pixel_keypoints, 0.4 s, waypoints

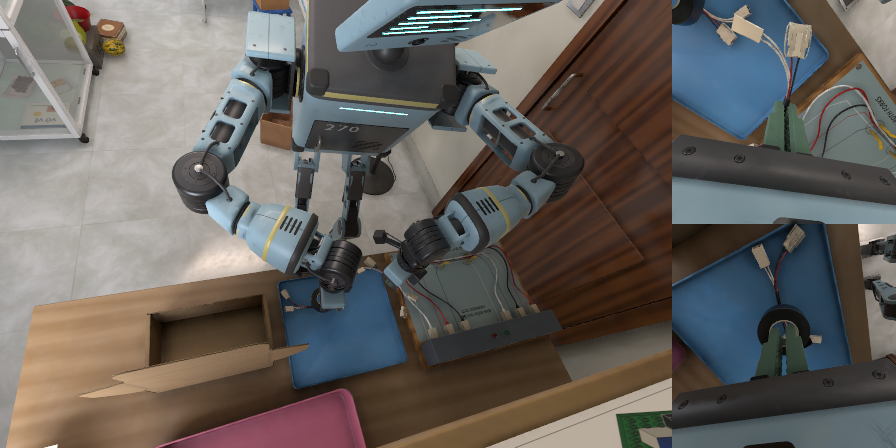R -29 182 801, -19 50 84, -7 -86 50, 7. L 141 141 810, -18 51 84, 71 -52 47, 3. Base. Camera 860, 19 -50 -84

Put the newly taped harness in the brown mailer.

R496582499488619494487595504 L586522436566553443565561446 B500500500
